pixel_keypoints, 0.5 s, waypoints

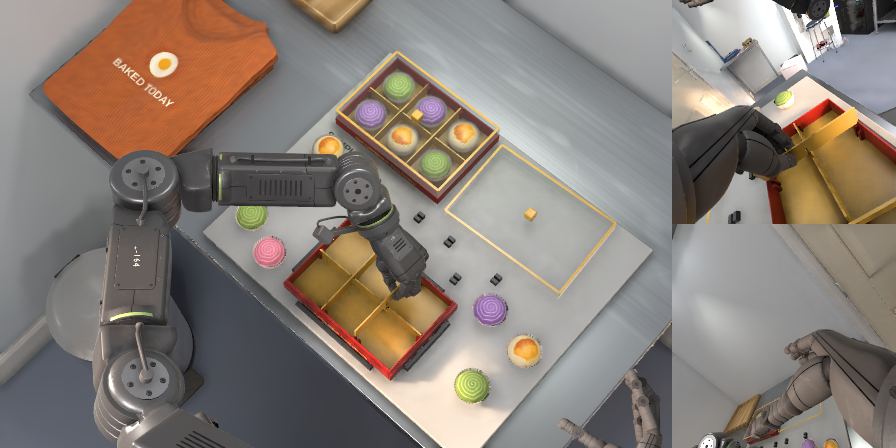R 311 209 1198, -55 -74 39, 83 -54 13, 81, tips 13 -10 103, 18 89 104, 3 90 105, -11 90 102, -24 88 86. L 91 99 1546, 1 55 83, -73 -57 38, 0, tips 13 -34 104, 20 -45 105, 5 -45 106, -8 -35 49, -18 -35 44. Camera 2333, -5 -40 -92

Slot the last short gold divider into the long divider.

R830877500 L561539508554594508564606508t501493498i499503499m500504498r500500500l500500500
